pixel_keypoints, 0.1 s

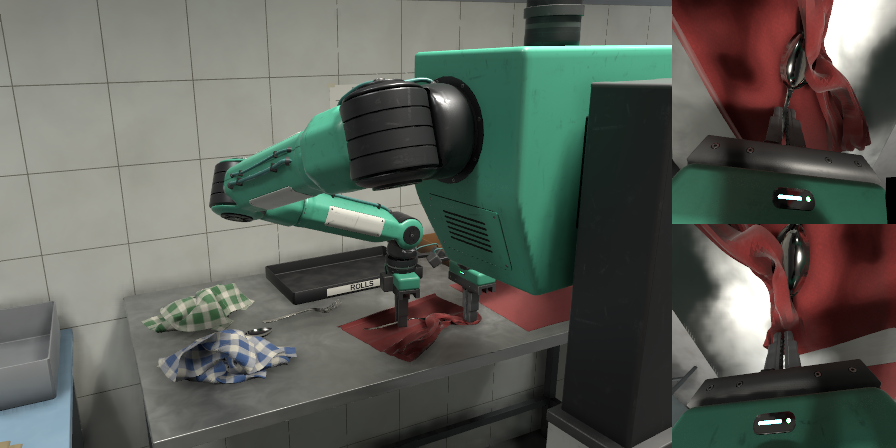R 304 207 1284, 3 96 27, -40 -23 89, 4. L 145 214 1261, 3 96 27, 19 26 -94, 7. Base. Camera 567, -3 -96 -27

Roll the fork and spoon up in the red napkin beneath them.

R634561501636639498628633503 L562562502563640504560635499
